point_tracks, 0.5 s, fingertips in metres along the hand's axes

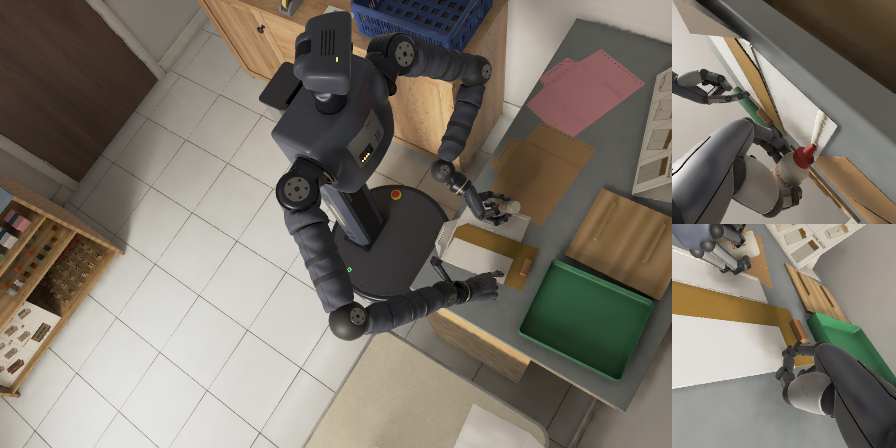R 440 190 1633, 34 31 89, 88 -44 -18, 0, tips 33 78 94, 29 110 122, 6 40 64, -10 38 59, -22 38 55. L 514 -48 1660, 100 3 -3, 3 -100 2, 33, tips 15 -21 124, 24 -68 126, 7 -69 125, -10 -43 56, -22 -41 51. Base. Camera 2454, -25 -35 -90
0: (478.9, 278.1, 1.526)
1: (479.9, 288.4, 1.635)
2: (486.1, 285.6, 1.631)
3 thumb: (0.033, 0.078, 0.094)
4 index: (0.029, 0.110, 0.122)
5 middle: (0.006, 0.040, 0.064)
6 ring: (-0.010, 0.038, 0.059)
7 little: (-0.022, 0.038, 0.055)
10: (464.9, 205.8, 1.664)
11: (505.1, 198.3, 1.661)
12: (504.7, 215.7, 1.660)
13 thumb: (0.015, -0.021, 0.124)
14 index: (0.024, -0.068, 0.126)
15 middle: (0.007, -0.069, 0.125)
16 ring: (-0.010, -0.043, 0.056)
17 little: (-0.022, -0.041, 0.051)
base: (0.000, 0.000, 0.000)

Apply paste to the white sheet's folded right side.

0: (478.9, 278.2, 1.531)
1: (479.1, 289.0, 1.640)
2: (485.4, 286.2, 1.637)
3 thumb: (0.033, 0.078, 0.095)
4 index: (0.028, 0.103, 0.124)
10: (455.5, 203.0, 1.676)
11: (495.4, 198.0, 1.672)
12: (495.1, 210.4, 1.672)
13 thumb: (0.016, -0.033, 0.122)
14 index: (0.023, -0.063, 0.124)
15 middle: (0.006, -0.062, 0.123)
17 little: (-0.022, -0.042, 0.051)
